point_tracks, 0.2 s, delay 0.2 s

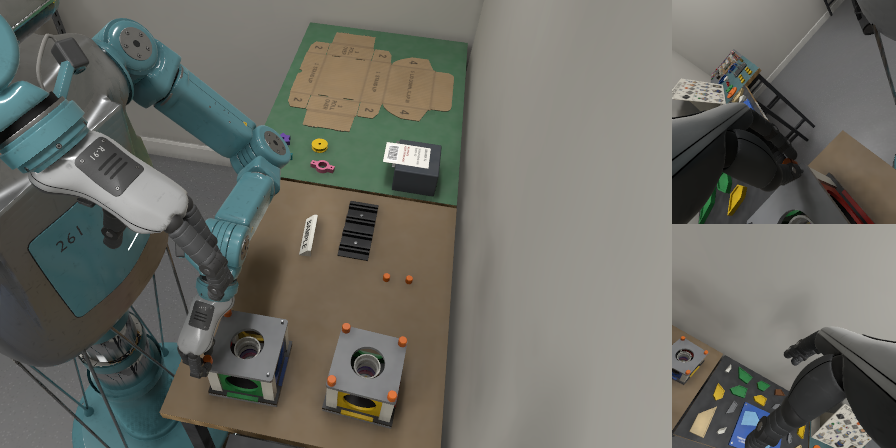R -159 32 498, -3 65 76, 92 31 -23, 96, tips 15 -12 123, 21 106 124, 4 106 125. L -225 227 921, -3 65 76, 30 -72 62, 7, tips 15 -36 124, 21 -56 125, 4 -60 125. Base. Camera 997, 3 -65 -76
0: (130.7, 162.3, 0.407)
1: (112.4, 237.3, 0.512)
2: (218.8, 278.0, 0.485)
3: (0.015, -0.012, 0.123)
4: (0.021, 0.106, 0.124)
5: (0.004, 0.106, 0.125)
10: (191.4, 319.7, 0.829)
11: (207.5, 348.5, 0.929)
12: (200.3, 362.3, 0.912)
13: (0.015, -0.036, 0.124)
14: (0.021, -0.056, 0.125)
15: (0.004, -0.060, 0.125)
base: (0.000, 0.000, 0.000)

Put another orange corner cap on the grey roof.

0: (130.6, 162.6, 0.407)
1: (112.3, 237.5, 0.511)
2: (218.7, 278.2, 0.485)
10: (193.2, 319.4, 0.836)
11: (207.3, 350.2, 0.934)
12: (202.0, 360.3, 0.921)
13: (0.016, -0.046, 0.121)
14: (0.020, -0.051, 0.123)
15: (0.005, -0.055, 0.123)
